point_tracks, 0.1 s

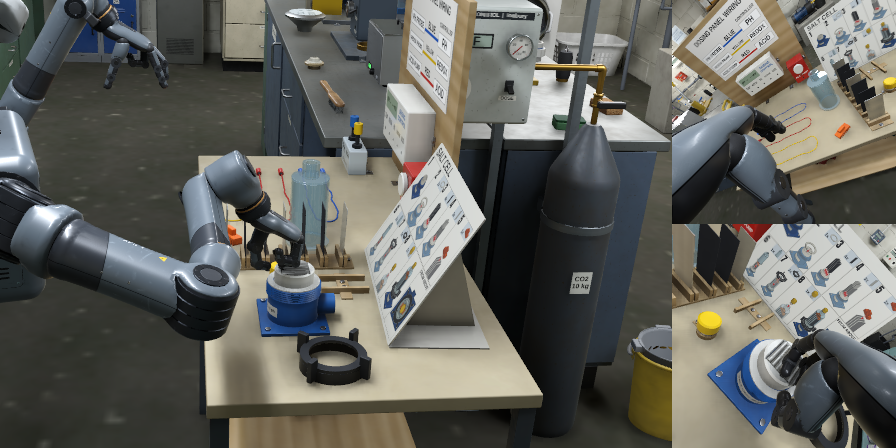R -114 87 1759, -12 93 35, 92 -2 39, 7, tips 17 30 107, 25 62 109, 6 44 75, -13 40 67. L -433 -308 2040, -6 92 39, -93 9 -36, 96, tips 17 13 122, 29 -106 123, 6 -107 125, -13 -41 67. Camera 1744, 6 -92 -39
0: (281.0, 209.7, 1.717)
1: (267.4, 269.9, 1.753)
2: (281.1, 269.4, 1.764)
3: (0.017, 0.030, 0.107)
4: (0.025, 0.062, 0.109)
5: (0.006, 0.044, 0.075)
6: (-0.013, 0.040, 0.067)
10: (133.9, 25.9, 1.992)
11: (108.1, 82.3, 2.019)
12: (161.9, 80.2, 2.060)
13: (0.017, 0.013, 0.122)
14: (0.029, -0.106, 0.123)
15: (0.006, -0.107, 0.125)
16: (-0.013, -0.041, 0.067)

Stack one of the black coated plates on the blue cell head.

0: (281.0, 206.1, 1.714)
1: (267.4, 266.5, 1.751)
2: (281.0, 265.9, 1.761)
3: (0.017, 0.029, 0.107)
4: (0.025, 0.063, 0.109)
6: (-0.013, 0.040, 0.066)
10: (135.6, 23.9, 1.987)
11: (109.7, 80.4, 2.014)
12: (163.5, 78.4, 2.056)
13: (0.017, 0.011, 0.122)
14: (0.029, -0.105, 0.124)
15: (0.006, -0.105, 0.125)
